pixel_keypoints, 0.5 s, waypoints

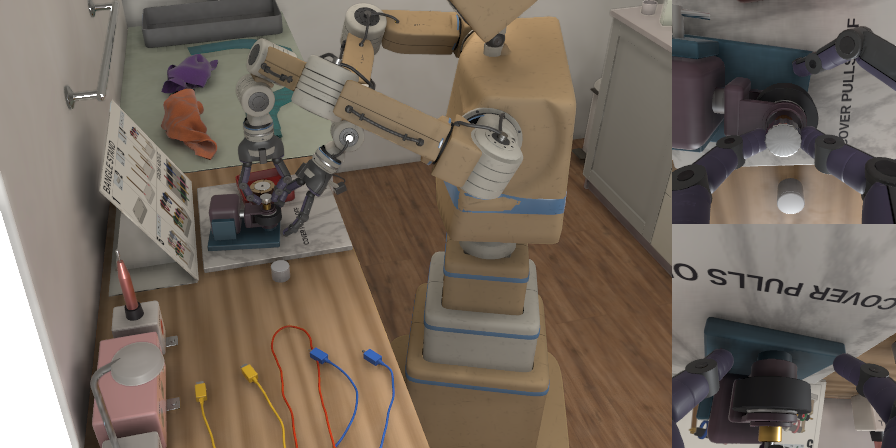R -117 -10 1509, -60 76 25, 36 53 -77, 71, tips 0 -44 146, 0 43 147. L -148 -57 1470, 3 81 58, 98 -15 15, 18, tips 0 17 145, 0 -17 146. Base. Camera 1711, -4 -81 -58

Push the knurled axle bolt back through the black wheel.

Rt500500500i500500500 L424389502434464497426459507t500480491i500531484 B500500500
